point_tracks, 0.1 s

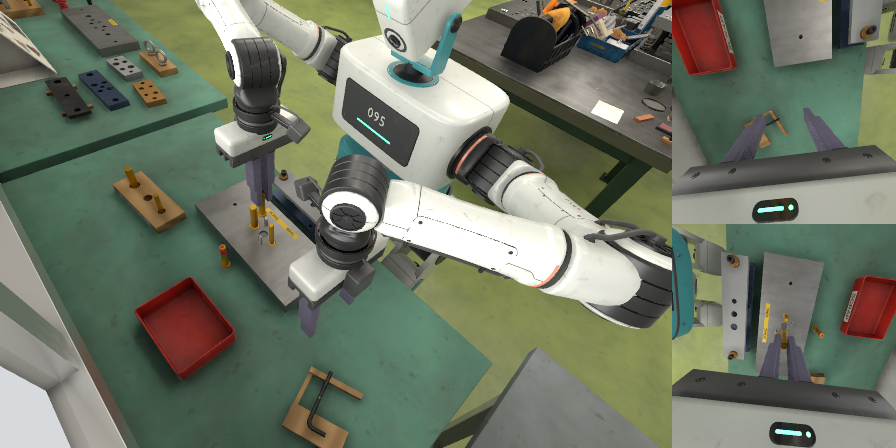R -143 -55 675, -13 63 76, -72 47 -51, 12. L -12 135 547, -12 64 76, 72 -47 51, 72. Base. Camera 647, 12 -64 -76
0: (258.0, 144.3, 0.583)
1: (267.3, 191.0, 0.683)
2: (253.6, 198.2, 0.667)
10: (336.8, 268.0, 0.456)
11: (348.1, 292.7, 0.571)
12: (304.9, 328.3, 0.524)
base: (0.000, 0.000, 0.000)

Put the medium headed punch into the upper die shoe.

0: (258.7, 151.2, 0.594)
1: (265.6, 197.7, 0.690)
2: (257.1, 202.2, 0.680)
10: (336.9, 267.7, 0.456)
11: (348.2, 292.5, 0.571)
12: (304.9, 328.0, 0.524)
